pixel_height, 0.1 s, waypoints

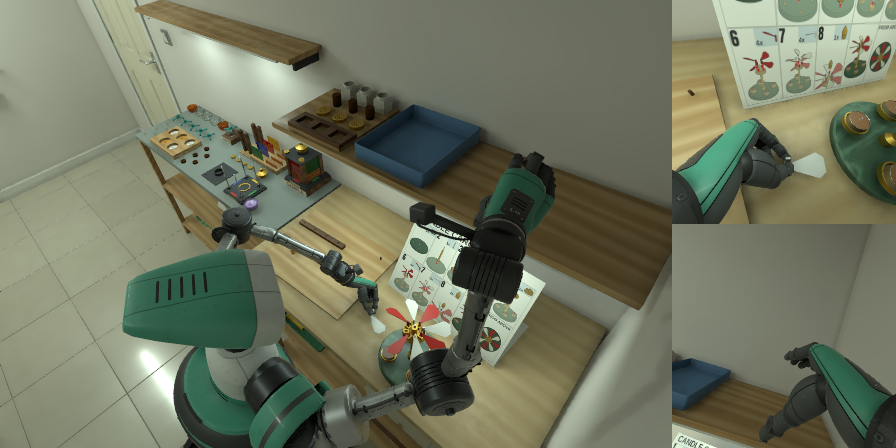R 226 422 482, 18 64 75, 58 -68 45, 96, tips 15 -12 123, 21 106 124, 4 106 125, -13 107 122, -28 104 102. L 19 1109 714, 16 76 -63, -75 -33 -58, 0, tips 15 -40 124, 17 -55 125, 7 -44 68, -9 -40 61, -21 -40 55. Base. Camera 1133, -6 70 71, 100 9 0

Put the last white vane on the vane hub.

R498191711501500501500i500500500m500500500r500500500 L370301068510503506500t501494498i501505498m500500498r499499499l500499498 B500500500
